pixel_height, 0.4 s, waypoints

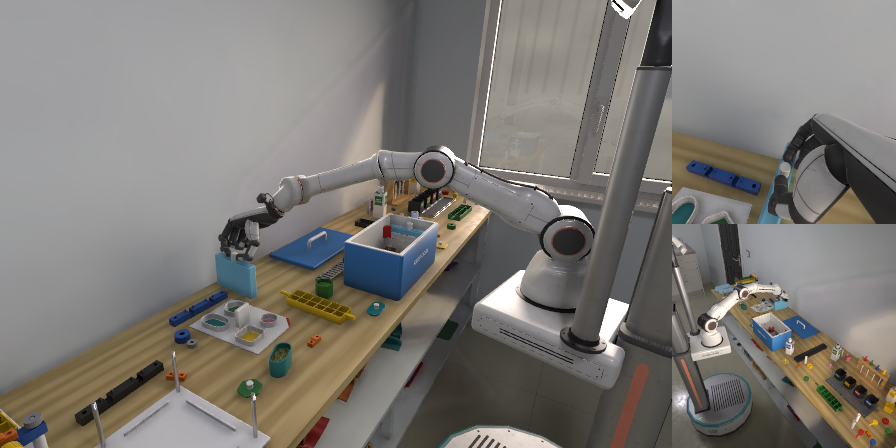R -308 557 1165, -29 89 -35, -81 -3 59, 13, tips 25 42 155, 25 92 157, 9 62 106, -14 57 93, -30 56 85. Base. Camera 666, 1 35 94, 100 -2 0

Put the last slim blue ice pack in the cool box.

R232258110500500500493t500501499i501490499m500500500r500500500l500500500 B500500500
